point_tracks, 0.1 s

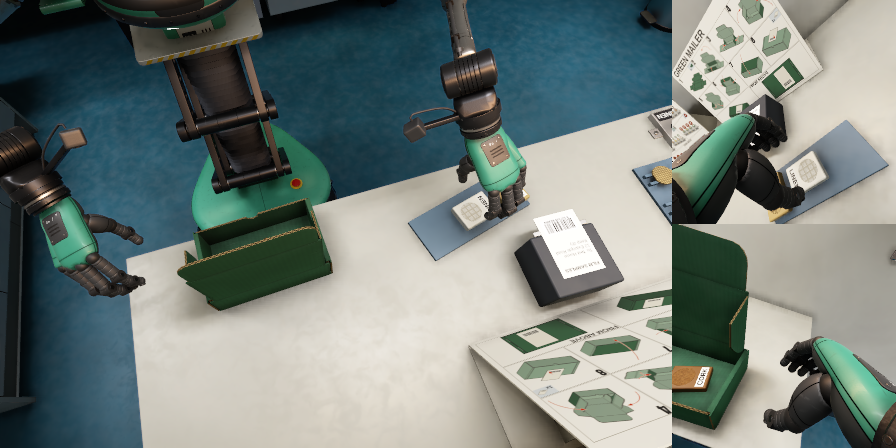R -324 58 627, 44 38 81, 24 82 -51, 63, tips 15 8 124, 21 86 125, 4 85 126, -13 86 121, -28 89 109. L 249 -51 685, 13 34 93, -50 -79 36, 66, tips 15 -7 124, 21 -87 125, 4 -87 125, -12 -88 121, -27 -90 109. Base. Camera 1565, -2 -40 -92
0: (58.1, 231.7, 0.530)
1: (134.6, 237.2, 0.649)
2: (133.1, 282.0, 0.606)
3: (0.015, 0.008, 0.124)
4: (0.021, 0.086, 0.125)
5: (0.004, 0.085, 0.126)
6: (-0.013, 0.086, 0.121)
7: (-0.028, 0.089, 0.109)
10: (493.5, 160.3, 0.574)
11: (461.5, 175.8, 0.701)
12: (492.1, 212.9, 0.670)
13: (0.015, -0.007, 0.124)
14: (0.021, -0.087, 0.125)
15: (0.004, -0.087, 0.125)
16: (-0.012, -0.088, 0.121)
17: (-0.027, -0.090, 0.109)
base: (0.000, 0.000, 0.000)

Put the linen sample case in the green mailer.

0: (58.5, 231.7, 0.530)
1: (134.8, 237.1, 0.649)
2: (133.4, 281.8, 0.607)
3: (0.015, 0.008, 0.125)
5: (0.004, 0.086, 0.126)
7: (-0.028, 0.088, 0.109)
10: (495.8, 168.6, 0.601)
11: (464.9, 182.1, 0.728)
12: (494.5, 218.1, 0.697)
13: (0.015, -0.006, 0.124)
14: (0.021, -0.088, 0.125)
16: (-0.012, -0.087, 0.121)
